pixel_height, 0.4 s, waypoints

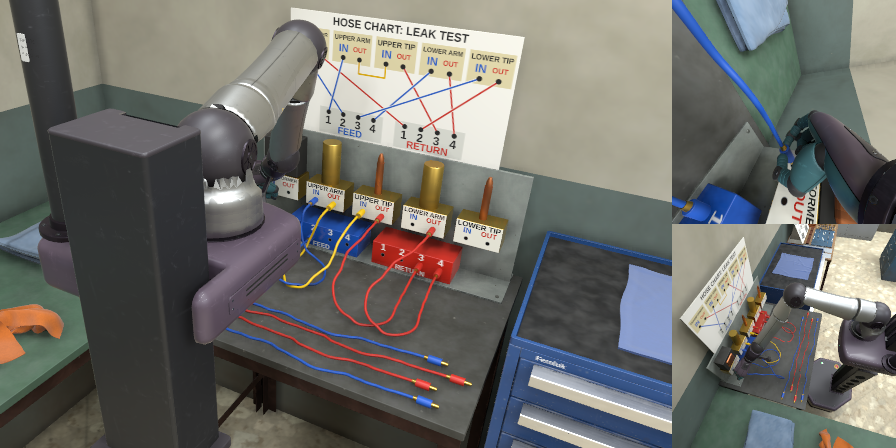R -157 685 1428, 24 80 55, -92 0 40, 3, tips 18 33 106, 18 59 108, 7 45 62, -10 44 55, -22 42 50. Base. Camera 802, 2 47 88, 100 -5 0

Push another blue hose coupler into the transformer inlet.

R266194116499500500497t501506497i502492496m500500500r500500500l500500500
